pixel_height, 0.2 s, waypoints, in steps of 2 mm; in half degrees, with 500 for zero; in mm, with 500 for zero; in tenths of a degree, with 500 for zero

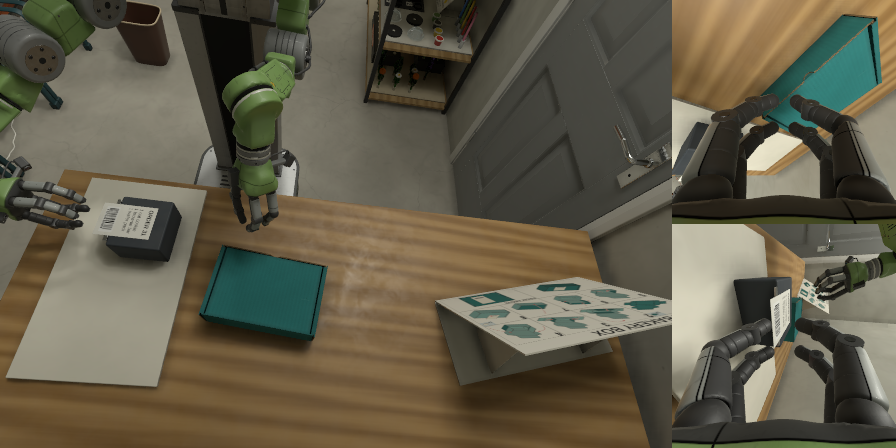R -449 706 339, 96 26 -6, 26 -97 -1, 25, tips 19 -21 146, 18 20 147, -18 20 147, -18 -20 146. L -82 666 325, -2 93 -38, 60 -29 -75, 11, tips 18 14 147, 18 -14 147, -18 -14 146, -18 14 146. Base. Camera 1637, 12 89 44, 99 -13 0

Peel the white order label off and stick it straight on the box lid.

R083214458500500501501t500500500i500500500m500501500r500500500 L253218486500500500501t500500500i500500500m500500500r500500500 B500500500
